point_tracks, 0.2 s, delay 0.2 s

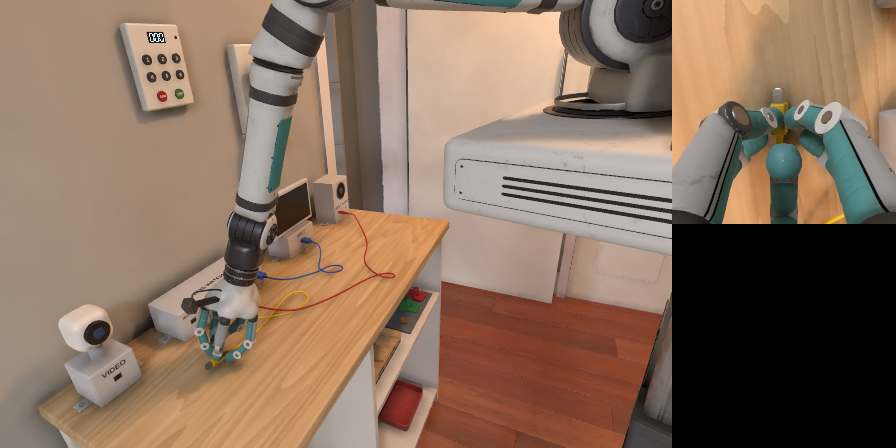R -221 239 726, -30 93 23, -4 -25 97, 22, tips 0 -14 147, 14 -5 147, 13 18 147, 13 -17 94, -21 -7 147. Base. Camera 512, -9 -91 -39
0: (234.2, 292.2, 0.699)
1: (216.4, 354.3, 0.705)
2: (222.1, 341.7, 0.747)
3: (0.000, -0.014, 0.147)
4: (0.014, -0.005, 0.147)
5: (0.013, 0.018, 0.147)
6: (0.013, -0.017, 0.094)
7: (-0.021, -0.007, 0.147)
base: (0.000, 0.000, 0.000)

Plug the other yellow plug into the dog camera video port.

0: (233.2, 291.6, 0.705)
1: (218.1, 355.7, 0.704)
2: (224.2, 344.8, 0.745)
3: (0.000, -0.012, 0.145)
4: (0.013, -0.004, 0.146)
5: (0.012, 0.017, 0.146)
6: (0.013, -0.017, 0.093)
7: (-0.021, -0.007, 0.146)
